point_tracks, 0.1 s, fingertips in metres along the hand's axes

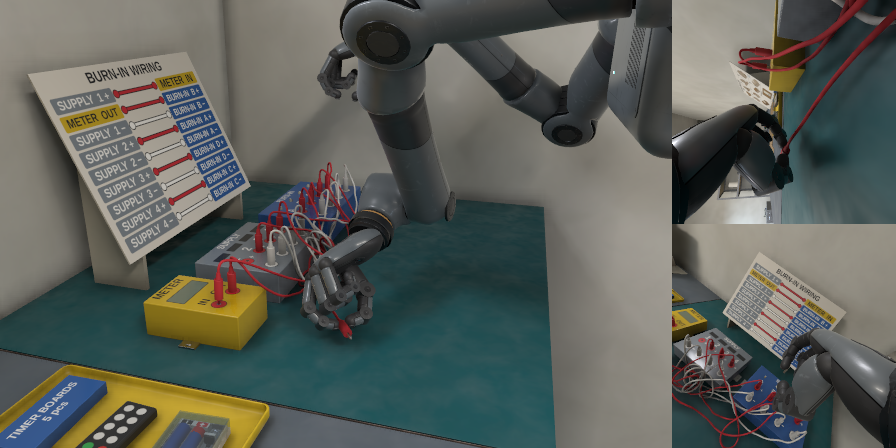R 18 -221 1062, -12 97 21, -99 -14 6, 7, tips 18 30 108, 25 63 109, 6 44 75, -13 40 67. L 10 137 777, 17 89 -41, 90 4 44, 0, tips 17 -34 107, 25 -57 108, 6 -45 63, -14 -43 56. Base. Camera 424, 0 -94 -35
0: (353.8, 29.7, 1.038)
1: (352.6, 100.3, 1.061)
2: (337.5, 98.4, 1.063)
3 thumb: (0.018, 0.030, 0.108)
4 index: (0.025, 0.063, 0.109)
5 middle: (0.006, 0.044, 0.075)
6 ring: (-0.013, 0.040, 0.067)
10: (328.1, 244.6, 0.827)
11: (349.6, 327.8, 0.782)
12: (336.0, 328.3, 0.773)
13 thumb: (0.017, -0.034, 0.107)
14 index: (0.025, -0.057, 0.108)
15 middle: (0.006, -0.045, 0.063)
16 ring: (-0.014, -0.043, 0.056)
base: (0.000, 0.000, 0.000)

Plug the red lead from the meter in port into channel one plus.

0: (353.8, 29.7, 1.038)
1: (352.6, 100.3, 1.062)
2: (337.5, 98.4, 1.063)
3 thumb: (0.017, 0.030, 0.108)
4 index: (0.026, 0.063, 0.109)
5 middle: (0.006, 0.043, 0.074)
6 ring: (-0.013, 0.040, 0.068)
10: (327.7, 242.4, 0.828)
11: (348.7, 325.6, 0.782)
12: (335.0, 326.1, 0.774)
13 thumb: (0.019, -0.041, 0.104)
14 index: (0.025, -0.051, 0.105)
16 ring: (-0.013, -0.042, 0.057)
